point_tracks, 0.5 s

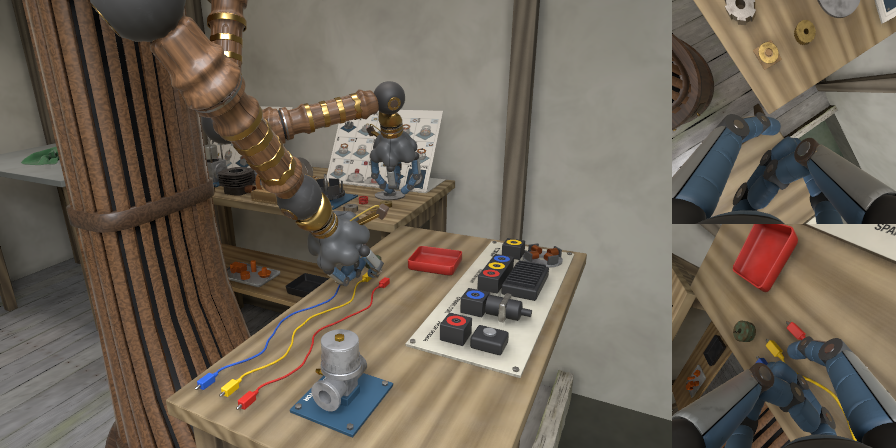R 60 99 1125, 44 52 73, -46 83 -31, 0, tips 0 33 117, 20 0 179, 0 -6 152, -20 0 179. L 176 -103 1477, 15 77 62, 25 -64 73, 0, tips 0 -33 117, 20 0 179, 0 7 151, -20 0 179. Base. Camera 1323, -5 -94 -34
0: (338.2, 240.8, 1.037)
1: (364.4, 264.1, 1.128)
2: (360.3, 271.9, 1.122)
3: (0.000, 0.033, 0.117)
4: (0.020, 0.000, 0.179)
5: (0.000, -0.006, 0.152)
6: (-0.020, 0.000, 0.179)
10: (392.9, 151.6, 1.402)
11: (396.6, 185.2, 1.484)
12: (395.5, 189.3, 1.469)
13: (0.000, -0.033, 0.117)
14: (0.020, 0.000, 0.179)
15: (0.000, 0.007, 0.151)
16: (-0.020, 0.000, 0.179)
base: (0.000, 0.000, 0.000)

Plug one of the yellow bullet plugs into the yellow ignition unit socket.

0: (315.7, 234.7, 1.000)
1: (356.9, 262.8, 1.064)
2: (350.1, 269.6, 1.066)
3: (0.000, 0.034, 0.121)
5: (0.000, -0.018, 0.142)
10: (383.3, 159.3, 1.311)
11: (388.3, 194.7, 1.393)
12: (386.8, 199.1, 1.379)
13: (0.000, -0.034, 0.122)
14: (0.019, 0.000, 0.179)
15: (0.000, 0.018, 0.141)
16: (-0.019, 0.000, 0.179)
